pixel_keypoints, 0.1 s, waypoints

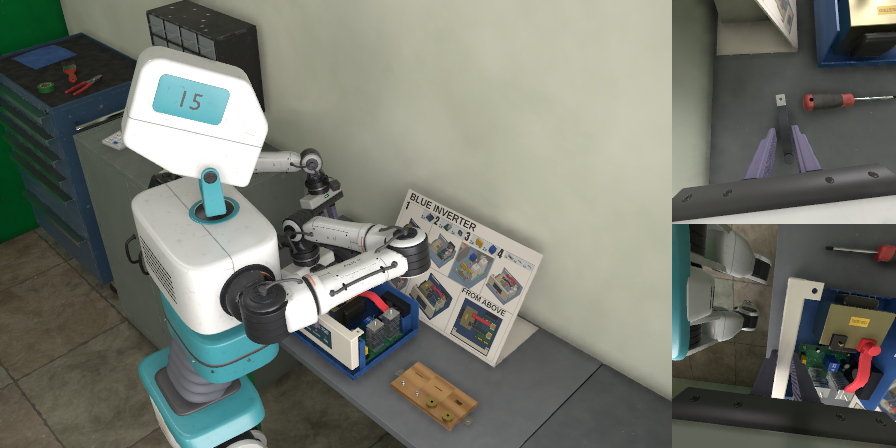R -40 229 1701, 17 88 45, 73 -42 54, 23. L -5 51 2066, 25 88 39, -65 46 -61, 29. Base. Camera 1285, -4 -82 -58

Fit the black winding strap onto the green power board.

R475583505482647509487641502 L490483504495542504506531504 B500500500
